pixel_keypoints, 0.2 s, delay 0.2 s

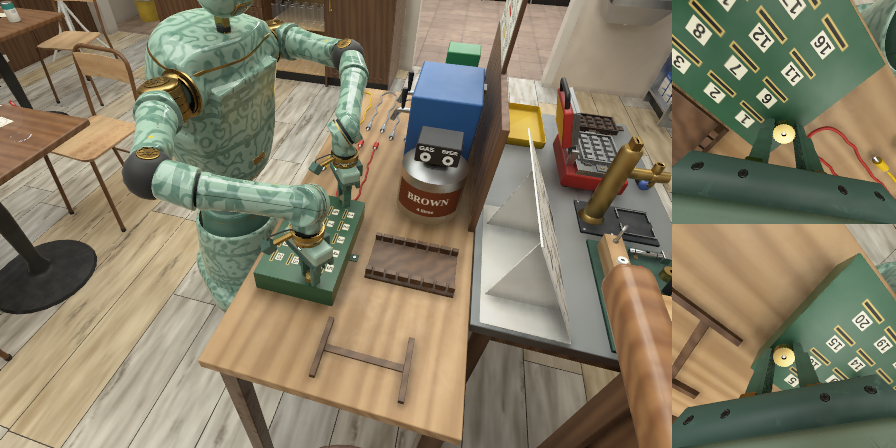R -57 116 880, 0 73 68, -62 -54 57, 27. L 23 -69 1076, 1 73 69, -30 -65 70, 27. Base. Camera 769, 0 -72 -69

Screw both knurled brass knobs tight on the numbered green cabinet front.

R471519500482588493466562506 L508407500504451505511472493 B500500500
